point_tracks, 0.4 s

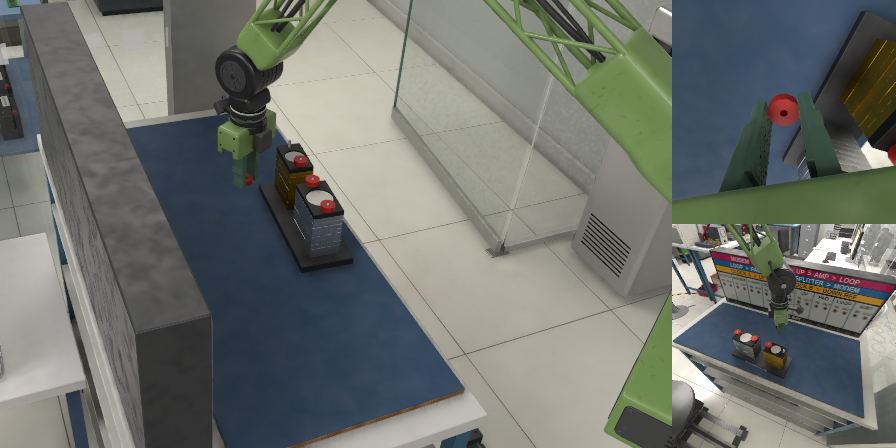R -170 -77 1474, -10 78 62, 55 -47 69, 26. Base. Camera 973, 9 -78 -62
0: (246.5, 127.5, 1.400)
1: (236.9, 187.4, 1.459)
2: (252.2, 176.9, 1.490)
base: (0.000, 0.000, 0.000)

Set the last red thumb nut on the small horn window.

0: (259.7, 103.1, 1.403)
1: (256.7, 161.8, 1.469)
2: (258.3, 155.9, 1.485)
